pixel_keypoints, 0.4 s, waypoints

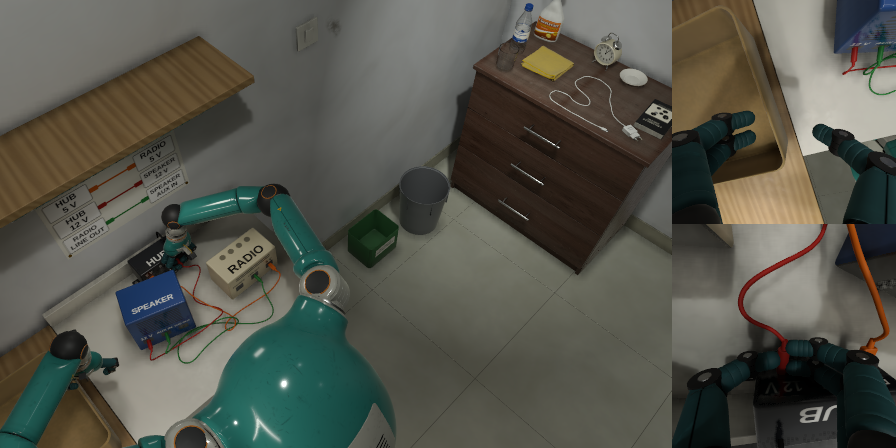R -494 128 1813, -14 64 76, -64 53 -56, 4, tips 0 -12 129, 12 10 130, -12 8 130. L -605 377 1411, -17 49 86, 92 -24 32, 60, tips 0 39 137, 12 -38 139, -12 -38 138. Base. Camera 1553, 0 -61 -80

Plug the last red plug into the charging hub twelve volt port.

R343525499346557497343561500t500513491i500490494m500488493 L245705501273717502237734500t500500500i500500500m500500500 B500500500
